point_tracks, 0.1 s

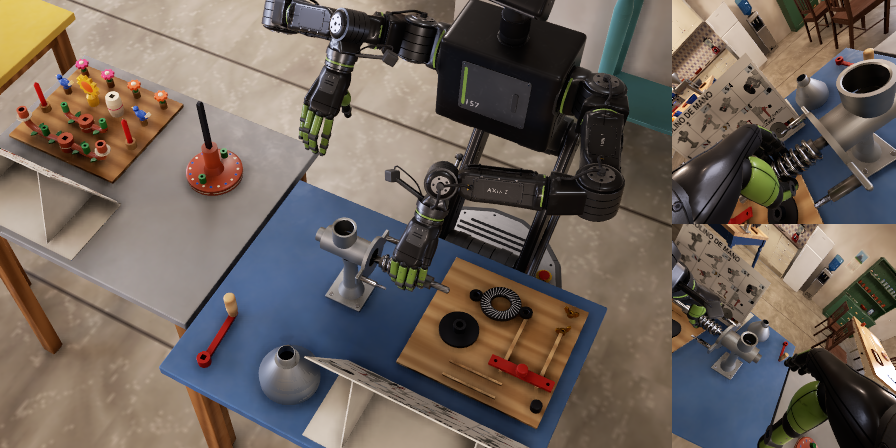R -4 -194 1820, 4 60 80, -49 70 -51, 96, tips 15 -12 123, 21 106 124, 4 106 125, -13 107 122, -28 104 102. L 147 95 1810, 4 57 82, 52 -71 47, 33, tips 15 -26 124, 20 -75 125, 4 -75 125, -13 -75 121, -28 -71 109. Base. Camera 2475, -3 -60 -80
0: (330.8, 88.4, 1.724)
1: (346.6, 112.4, 1.850)
2: (319.1, 148.5, 1.790)
3: (0.015, -0.012, 0.123)
4: (0.021, 0.106, 0.124)
5: (0.004, 0.106, 0.125)
6: (-0.013, 0.107, 0.122)
7: (-0.028, 0.104, 0.102)
10: (407.5, 236.5, 1.711)
11: (412.2, 259.4, 1.822)
12: (399.8, 278.4, 1.797)
13: (0.015, -0.026, 0.124)
14: (0.020, -0.075, 0.125)
15: (0.004, -0.075, 0.125)
16: (-0.013, -0.075, 0.121)
17: (-0.028, -0.071, 0.109)
base: (0.000, 0.000, 0.000)

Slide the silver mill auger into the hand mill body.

0: (330.9, 88.3, 1.724)
1: (346.7, 112.3, 1.849)
2: (319.3, 148.4, 1.790)
10: (400.8, 232.8, 1.714)
11: (404.0, 258.5, 1.821)
12: (394.9, 272.2, 1.803)
13: (0.015, -0.054, 0.114)
14: (0.020, -0.058, 0.121)
15: (0.004, -0.066, 0.123)
16: (-0.013, -0.072, 0.121)
